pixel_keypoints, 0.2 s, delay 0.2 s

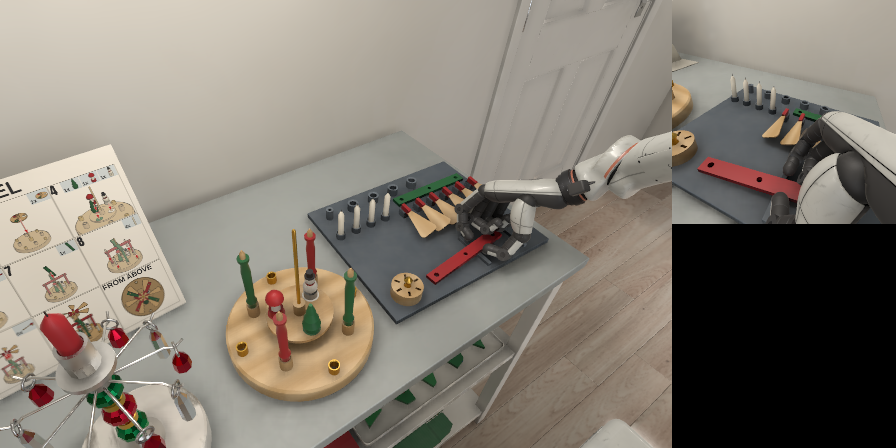R 282 47 861, -39 83 39, -60 -55 58, 13, tips 25 42 155, 25 91 156, 9 62 106, -14 57 93, -30 55 85. Base. Camera 644, 1 -73 -68

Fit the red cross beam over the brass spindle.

R670457500643538502632527497t500505500i500495500m499500500r500500500l501500499 B500500500
